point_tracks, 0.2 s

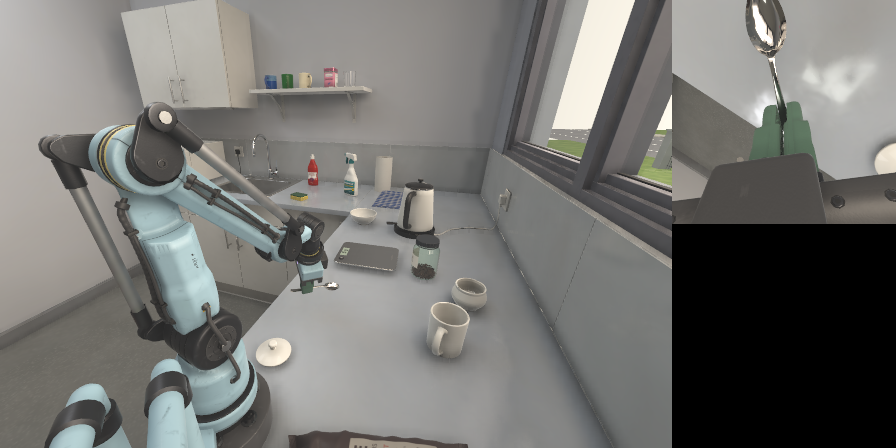R -77 164 707, -10 74 66, 31 66 -69, 7. Camera 1384, 0 -92 -38
0: (307.1, 255.1, 0.627)
1: (304.3, 281.4, 0.716)
2: (306.7, 289.7, 0.698)

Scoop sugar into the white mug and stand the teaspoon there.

0: (330.6, 249.9, 0.624)
1: (322.5, 273.6, 0.718)
2: (322.9, 280.3, 0.704)
